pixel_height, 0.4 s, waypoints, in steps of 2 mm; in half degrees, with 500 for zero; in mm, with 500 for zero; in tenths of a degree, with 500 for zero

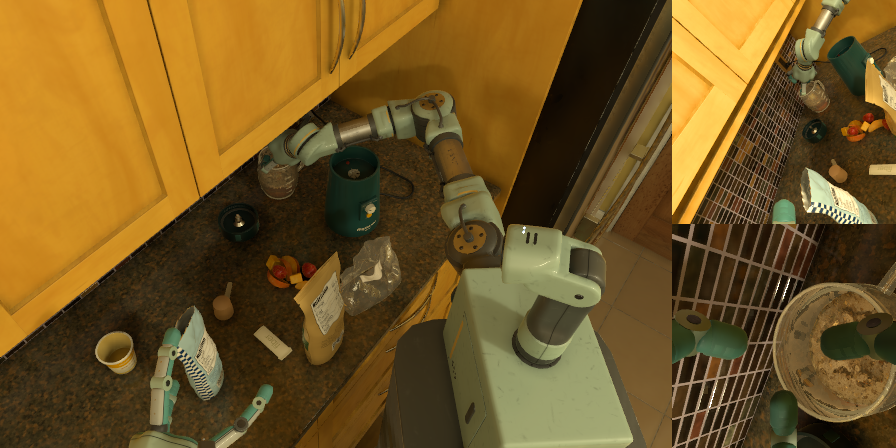R -154 1037 1077, -44 65 62, 39 76 -52, 46, tips 0 -31 133, 27 16 132, -27 15 132. L -163 690 302, 21 7 98, 96 20 -22, 142, tips 0 82 147, 71 -41 147, -71 -41 147. Base. Camera 2105, 1 78 62, 100 -1 0

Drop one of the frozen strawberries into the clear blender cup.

R275164534487486491500t500501500i499499500m500500500 L202375708500500500500 B500500500
